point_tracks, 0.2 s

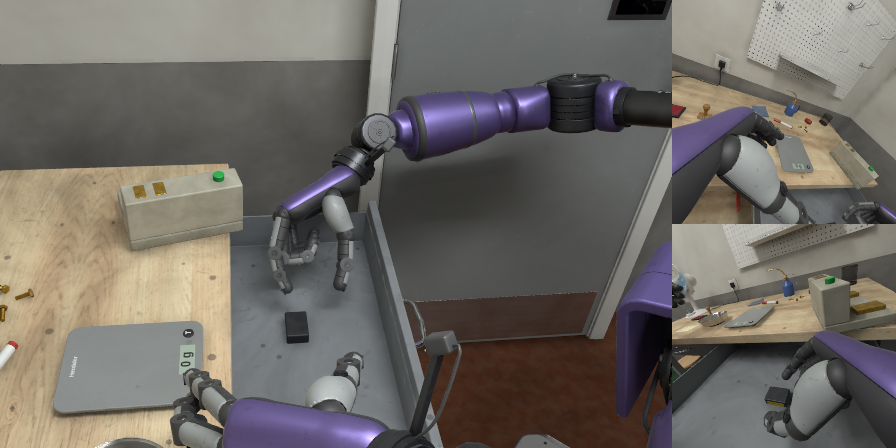R -46 112 1408, 7 99 -15, -99 5 -13, 50, tips 26 29 218, 26 134 219, 11 76 130, -17 70 116, -37 68 105. L -77 192 891, -14 -17 98, 98 -12 12, 168, tips 26 19 216, 37 -182 218, 7 -183 219, -22 -184 213, -49 -181 180. Camera 1817, 5 -77 -63
0: (307.9, 219.8, 1.426)
1: (329.3, 278.5, 1.412)
2: (294.1, 280.6, 1.403)
3: (0.026, 0.029, 0.218)
4: (0.026, 0.134, 0.219)
5: (0.011, 0.076, 0.130)
6: (-0.017, 0.070, 0.116)
7: (-0.037, 0.068, 0.105)
10: (279.8, 417.6, 0.774)
11: (347.2, 364.9, 0.903)
12: (197.8, 387.5, 0.880)
13: (0.026, 0.019, 0.216)
14: (0.037, -0.182, 0.218)
15: (0.007, -0.183, 0.219)
16: (-0.022, -0.184, 0.213)
17: (-0.049, -0.181, 0.180)

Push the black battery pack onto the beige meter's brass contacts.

0: (299.3, 234.8, 1.422)
1: (320.4, 293.9, 1.408)
2: (285.2, 296.0, 1.399)
7: (-0.036, 0.068, 0.105)
10: (279.5, 417.9, 0.774)
11: (347.1, 365.0, 0.903)
12: (197.7, 387.6, 0.880)
